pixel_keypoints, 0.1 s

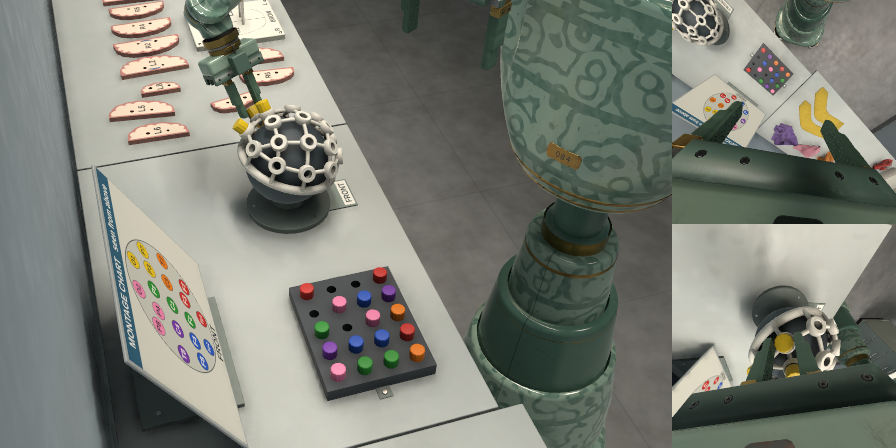R -166 -227 1648, 34 84 43, 76 -52 40, 28. L 138 -226 1039, -2 73 69, 74 47 -48, 110. Base. Camera 1959, 2 -73 -69

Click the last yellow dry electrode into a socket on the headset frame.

R390240500402335498426314501 L623112500
